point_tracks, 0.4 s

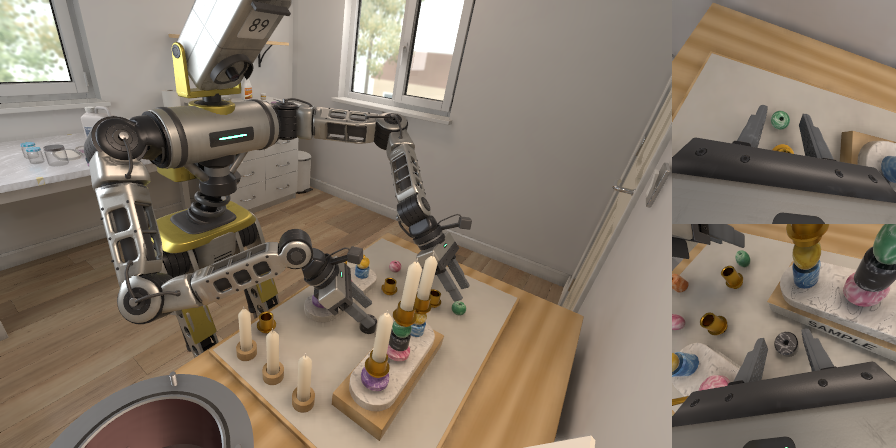R 63 183 716, 67 66 35, 0 47 -88, 49. L 282 148 780, 51 86 2, -56 35 -75, 46. Base. Camera 1372, 7 -88 -47
0: (326.5, 275.9, 0.673)
1: (364.0, 299.3, 0.746)
2: (366.7, 322.4, 0.685)
10: (432.1, 242.8, 0.778)
11: (454.3, 295.5, 0.755)
12: (462.8, 281.2, 0.805)
base: (0.000, 0.000, 0.000)

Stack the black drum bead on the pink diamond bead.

0: (328.4, 287.3, 0.686)
1: (365.0, 309.2, 0.759)
2: (367.8, 332.7, 0.699)
10: (432.0, 242.8, 0.778)
11: (454.3, 295.4, 0.755)
12: (462.7, 281.2, 0.805)
